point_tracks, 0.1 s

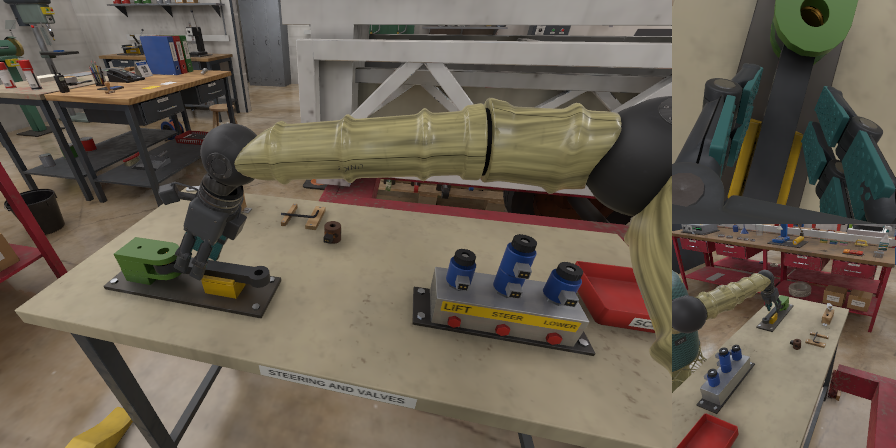R -251 61 578, -46 68 57, 21 -54 82, 44. Camera 1324, 0 -84 -54
0: (214.1, 209.8, 0.510)
1: (188.0, 267.4, 0.552)
2: (207.6, 245.8, 0.604)

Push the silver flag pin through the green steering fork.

0: (213.4, 206.4, 0.506)
1: (187.2, 264.6, 0.548)
2: (207.0, 243.1, 0.600)
